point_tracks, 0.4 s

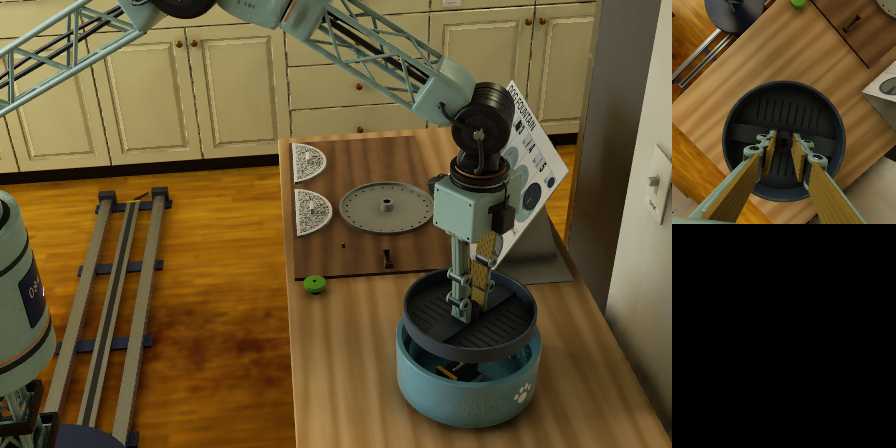R 224 129 1421, 3 83 55, 72 -40 56, 30. Base. Camera 1079, -3 -83 -55
0: (473.5, 241.6, 1.355)
1: (459.5, 307.5, 1.407)
2: (478.5, 294.0, 1.435)
base: (0.000, 0.000, 0.000)

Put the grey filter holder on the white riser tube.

0: (471.7, 264.7, 1.380)
1: (463.9, 324.5, 1.440)
2: (471.3, 319.0, 1.452)
